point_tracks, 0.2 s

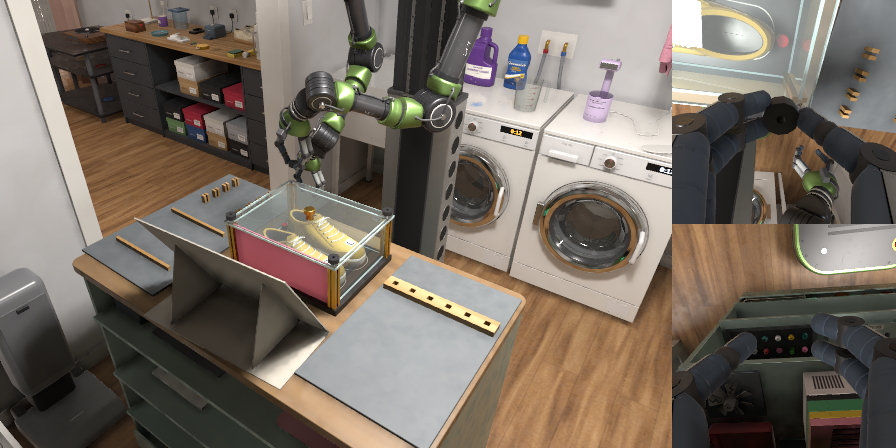R -96 -122 1852, 0 83 55, 83 31 -47, 42, tips 0 -30 145, 12 29 147, -12 29 147. L -120 -175 1434, -9 80 59, -86 -36 36, 18, tips 0 17 144, 12 -18 146, -12 -18 146. Base. Camera 1748, 0 -83 -55
0: (307.6, 159.2, 1.786)
1: (301.7, 186.8, 1.866)
2: (315.4, 191.7, 1.837)
3: (0.000, -0.030, 0.145)
4: (0.012, 0.029, 0.147)
5: (-0.012, 0.029, 0.147)
10: (293.8, 120.7, 1.363)
11: (286.3, 158.1, 1.441)
12: (297.6, 162.4, 1.427)
13: (0.000, 0.017, 0.144)
14: (0.012, -0.018, 0.146)
15: (-0.012, -0.018, 0.146)
base: (0.000, 0.000, 0.000)

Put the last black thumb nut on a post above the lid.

0: (307.6, 159.1, 1.786)
1: (301.6, 186.8, 1.867)
2: (315.4, 191.7, 1.838)
3: (0.000, -0.029, 0.146)
10: (289.0, 123.0, 1.414)
11: (284.6, 159.3, 1.491)
12: (290.8, 162.2, 1.481)
13: (0.000, 0.010, 0.142)
14: (0.012, -0.011, 0.144)
15: (-0.012, -0.011, 0.144)
